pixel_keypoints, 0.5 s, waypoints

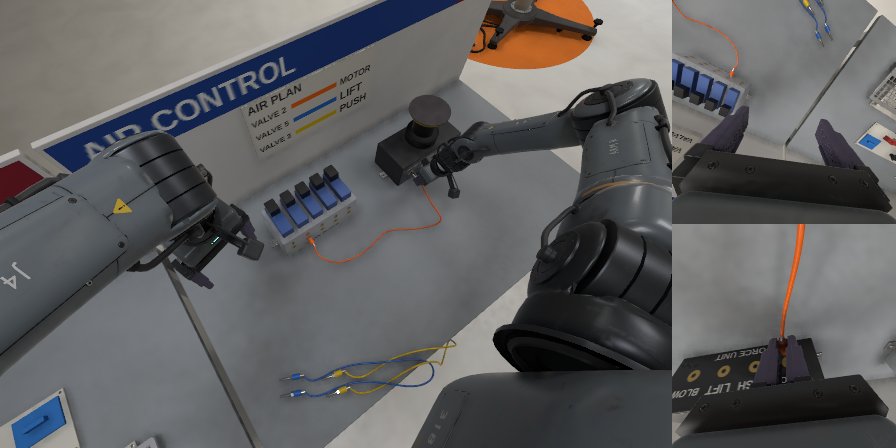R 275 -145 1008, -20 16 97, -82 52 -25, 13. L -186 56 529, 0 44 90, -59 72 -35, 94. Base. Camera 896, 0 -44 -90

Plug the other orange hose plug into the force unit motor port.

R598408505581425503577429506 L363502500 B500500500
